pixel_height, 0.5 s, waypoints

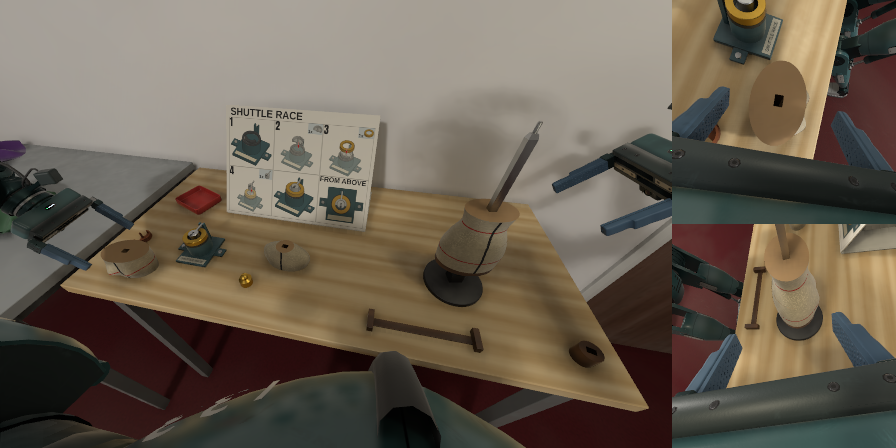R 398 245 310, -77 64 -1, -1 1 100, 97. L -500 395 365, 66 75 -8, -11 -1 -99, 110. Base. Head 11 43. Camera 485, 0 68 73, 100 0 0

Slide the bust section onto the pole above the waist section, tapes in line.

L130260031500499501500 B500500500
